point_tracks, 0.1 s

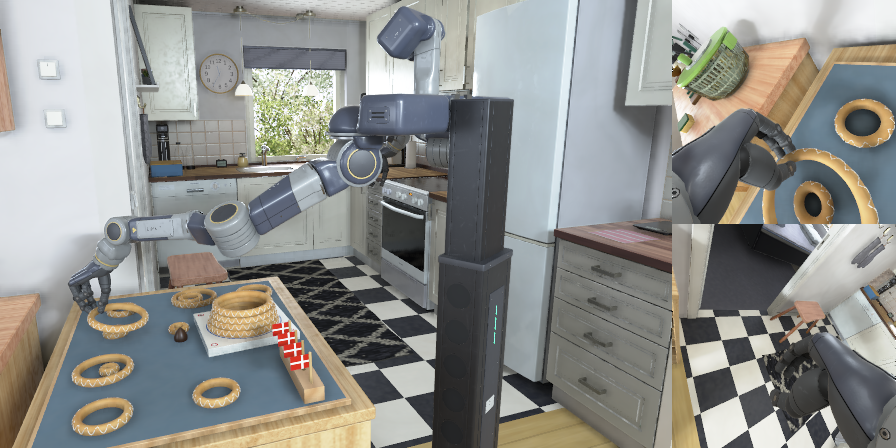R 148 -151 1797, 0 97 23, -87 -11 48, 23, tips 15 28 124, 24 66 125, 6 65 125, -10 40 66, -22 39 60. L -597 208 1227, 1 97 23, 98 4 -18, 7, tips 15 -34 124, 24 -56 125, 6 -57 125, -10 -43 56, -22 -42 51. Base. Camera 547, -1 -97 -22
0: (376.3, 148.3, 1.770)
1: (381.1, 181.9, 1.787)
2: (370.4, 181.1, 1.807)
3: (0.015, 0.028, 0.124)
4: (0.024, 0.066, 0.125)
5: (0.006, 0.065, 0.125)
6: (-0.010, 0.040, 0.066)
7: (-0.022, 0.039, 0.060)
10: (89.1, 260.4, 1.200)
11: (99.7, 307.0, 1.225)
12: (89.9, 306.3, 1.230)
13: (0.015, -0.034, 0.124)
14: (0.024, -0.056, 0.125)
15: (0.006, -0.057, 0.125)
16: (-0.010, -0.043, 0.056)
17: (-0.022, -0.042, 0.051)
base: (0.000, 0.000, 0.000)

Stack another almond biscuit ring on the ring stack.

0: (376.4, 148.3, 1.770)
1: (381.2, 182.0, 1.787)
2: (370.4, 181.1, 1.808)
5: (0.006, 0.066, 0.125)
6: (-0.010, 0.040, 0.065)
7: (-0.021, 0.039, 0.060)
10: (104.8, 251.0, 1.233)
11: (113.9, 296.4, 1.258)
12: (106.7, 296.1, 1.261)
13: (0.019, -0.057, 0.115)
14: (0.022, -0.045, 0.121)
15: (0.006, -0.047, 0.120)
16: (-0.010, -0.042, 0.056)
17: (-0.021, -0.041, 0.051)
